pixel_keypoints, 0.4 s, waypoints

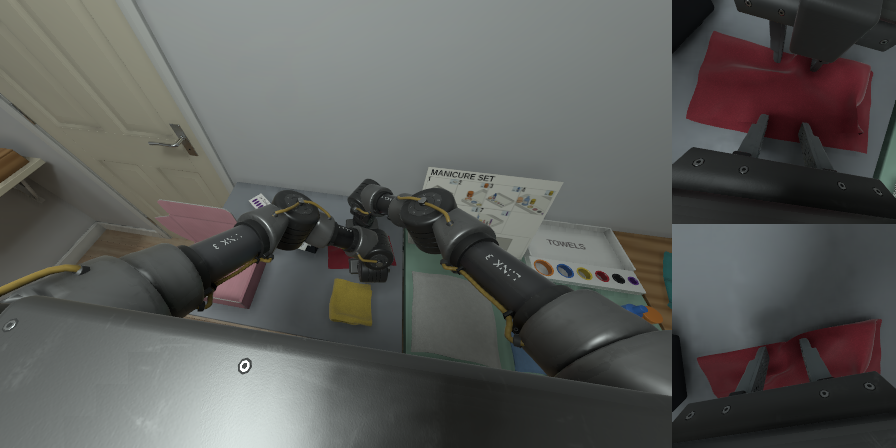R 91 60 886, 0 50 87, 100 -4 3, 44. L 96 143 828, -2 8 100, 100 -4 3, 44. Base. Head 8 56. Camera 783, 0 -56 -83

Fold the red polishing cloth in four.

R525498502515522502528520502 L530561502531555502517557502 B500500500 E500500
